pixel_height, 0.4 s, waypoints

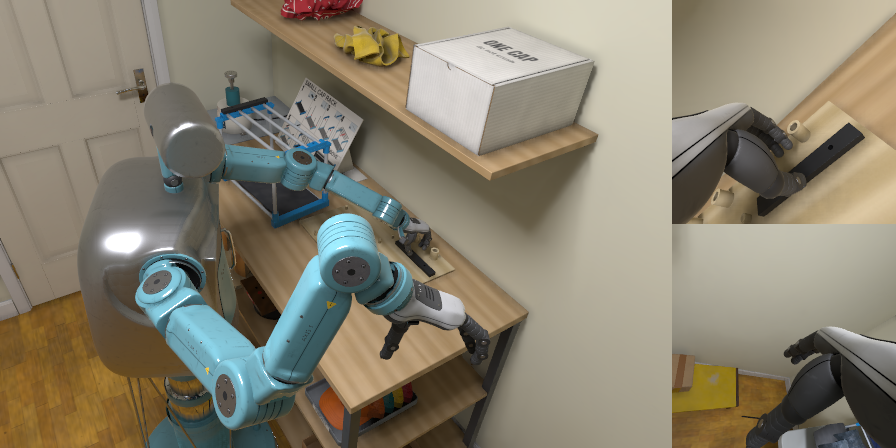R 149 568 448, 9 100 0, 100 -9 -2, 96, tips 15 -12 123, 21 106 124, 4 106 125. L 293 1070 1240, 9 99 5, -85 11 -51, 35, tips 15 -22 125, 21 -72 126, 4 -72 125. Base. Camera 1122, 2 62 78, 100 -4 0

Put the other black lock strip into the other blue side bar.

R430350554 L414254024t500500500i500500500m500500500
